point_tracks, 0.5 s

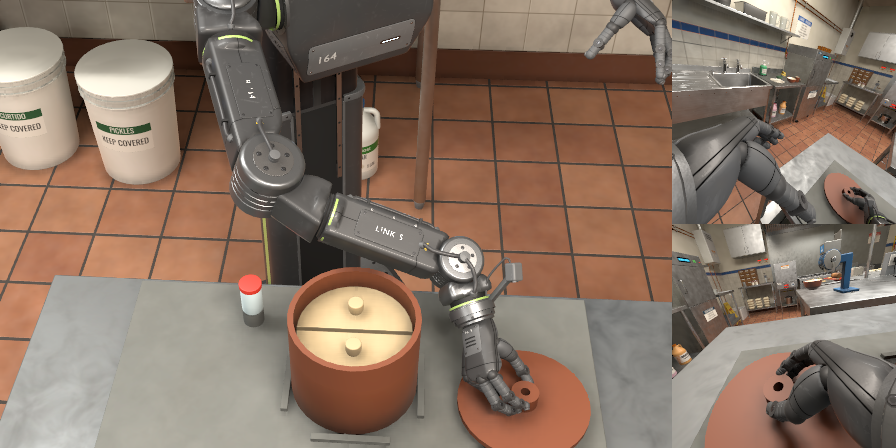R 259 233 1310, 70 68 24, -40 65 -65, 32, tips 11 17 105, 20 60 105, 5 61 105, -8 34 51, -17 34 46. L 404 -225 1321, -38 92 -6, -88 -35 32, 81, tips 13 10 103, 18 -89 104, 3 -89 105, -11 -90 102, -24 -88 86. Base. Camera 1140, -1 -71 -70
0: (464.7, 335.5, 1.281)
1: (527.3, 377.7, 1.326)
2: (517.1, 406.1, 1.293)
3: (0.011, 0.017, 0.105)
4: (0.020, 0.060, 0.105)
5: (0.005, 0.061, 0.105)
6: (-0.008, 0.034, 0.051)
7: (-0.017, 0.034, 0.046)
10: (656.5, -16.2, 1.328)
11: (590.2, 51.4, 1.337)
12: (660.9, 72.7, 1.305)
13: (0.013, 0.010, 0.103)
14: (0.018, -0.089, 0.104)
15: (0.003, -0.089, 0.105)
16: (-0.011, -0.090, 0.102)
17: (-0.024, -0.088, 0.086)
base: (0.000, 0.000, 0.000)

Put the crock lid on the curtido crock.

0: (465.4, 321.0, 1.261)
1: (527.6, 368.4, 1.301)
2: (520.2, 388.6, 1.278)
3: (0.015, 0.037, 0.100)
4: (0.019, 0.050, 0.103)
5: (0.004, 0.051, 0.102)
6: (-0.008, 0.035, 0.048)
7: (-0.018, 0.034, 0.043)
10: (655.9, -17.0, 1.329)
11: (589.7, 50.6, 1.338)
12: (660.4, 71.8, 1.306)
